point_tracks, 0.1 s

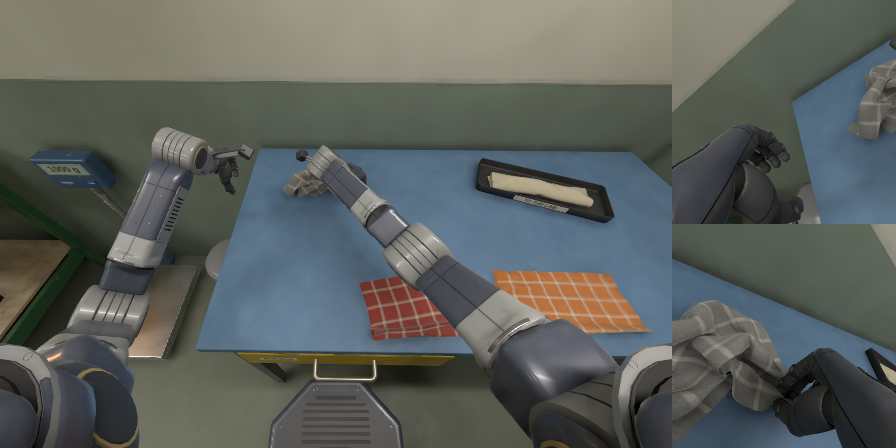R 35 -108 824, 4 56 83, 57 -69 44, 0, tips 16 43 122, 21 57 125, 4 56 125, -13 53 122, -28 55 109. L -279 -115 684, -1 53 85, 16 84 -52, 46, tips 15 -17 124, 21 -77 125, 4 -77 125, -13 -78 122, -28 -80 109. Base. Head 0 52. Camera 1463, 0 -61 -79
0: (345.4, 161.4, 0.725)
1: (344.1, 191.6, 0.820)
2: (347.5, 187.6, 0.828)
3: (0.016, 0.043, 0.122)
4: (0.021, 0.057, 0.125)
5: (0.004, 0.056, 0.125)
6: (-0.013, 0.053, 0.122)
7: (-0.028, 0.055, 0.109)
10: (214.2, 145.2, 0.582)
11: (230.9, 189.8, 0.667)
12: (232.1, 171.5, 0.701)
13: (0.015, -0.017, 0.124)
14: (0.021, -0.077, 0.125)
15: (0.004, -0.077, 0.125)
16: (-0.013, -0.078, 0.122)
17: (-0.028, -0.080, 0.109)
base: (0.000, 0.000, 0.000)
head: (0.000, 0.908)

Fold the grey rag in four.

0: (346.5, 159.6, 0.719)
1: (344.7, 190.3, 0.813)
2: (348.0, 186.4, 0.823)
3: (0.017, 0.053, 0.118)
4: (0.020, 0.049, 0.122)
5: (0.004, 0.053, 0.123)
10: (214.6, 145.4, 0.582)
11: (231.2, 190.0, 0.666)
12: (232.5, 171.6, 0.701)
13: (0.015, -0.016, 0.124)
16: (-0.013, -0.079, 0.122)
17: (-0.028, -0.081, 0.109)
